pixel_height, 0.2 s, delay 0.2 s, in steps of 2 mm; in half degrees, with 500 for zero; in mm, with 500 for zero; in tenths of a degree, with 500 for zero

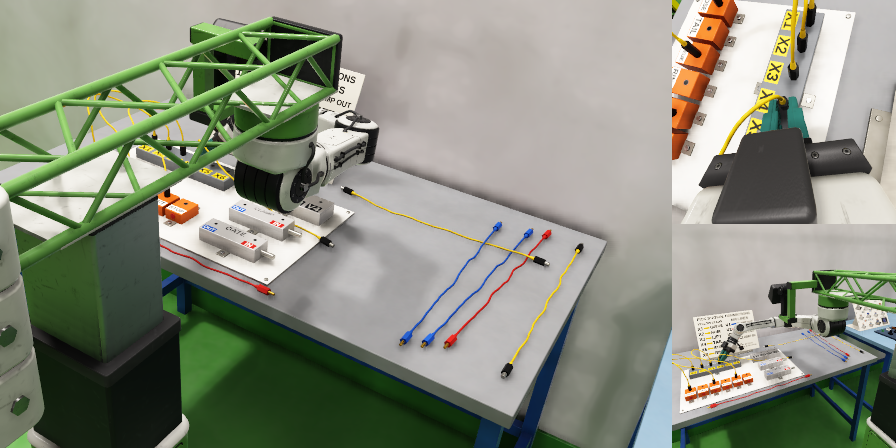R -276 904 1765, -72 69 8, 11 0 99, 15. Base. Camera 1813, 4 53 85, 100 -8 0

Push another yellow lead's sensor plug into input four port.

R202154451500500498485 B500500500
